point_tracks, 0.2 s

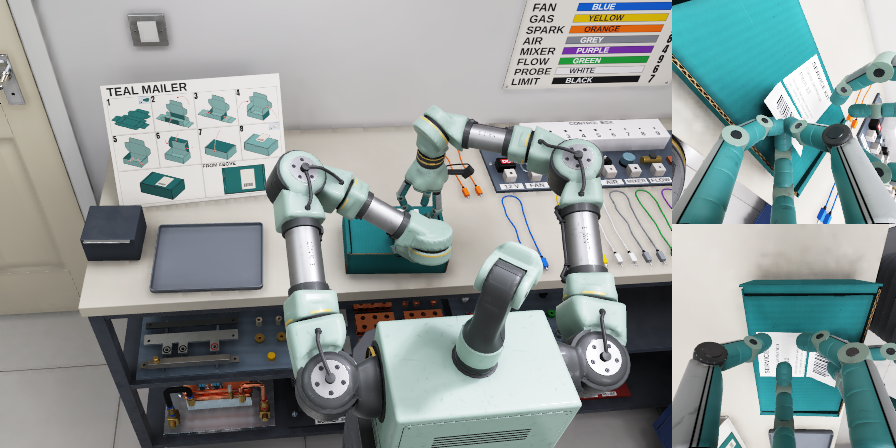R 195 -37 1478, -3 66 75, -46 65 -60, 30, tips 0 -23 147, 20 11 147, -20 11 147. L 161 33 1445, -7 0 100, -2 -100 -1, 0, tips 0 6 145, 5 -4 145, -5 -4 146. Base. Camera 1977, 4 -68 -73
0: (426.9, 169.3, 1.388)
1: (423.7, 200.2, 1.493)
2: (415.4, 213.9, 1.463)
3: (0.000, -0.023, 0.147)
4: (0.020, 0.011, 0.147)
5: (-0.020, 0.011, 0.147)
10: (417.1, 239.1, 1.326)
11: (406.4, 233.1, 1.445)
12: (406.5, 241.9, 1.445)
13: (0.000, 0.006, 0.145)
14: (0.005, -0.004, 0.145)
15: (-0.005, -0.004, 0.146)
base: (0.000, 0.000, 0.000)

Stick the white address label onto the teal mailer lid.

0: (410.2, 173.8, 1.399)
1: (407.9, 204.1, 1.503)
2: (399.4, 217.7, 1.474)
5: (-0.020, 0.012, 0.147)
10: (416.4, 239.0, 1.328)
11: (405.5, 223.2, 1.448)
12: (405.9, 252.4, 1.448)
13: (0.000, -0.023, 0.122)
14: (-0.030, 0.018, 0.107)
15: (0.030, 0.018, 0.108)
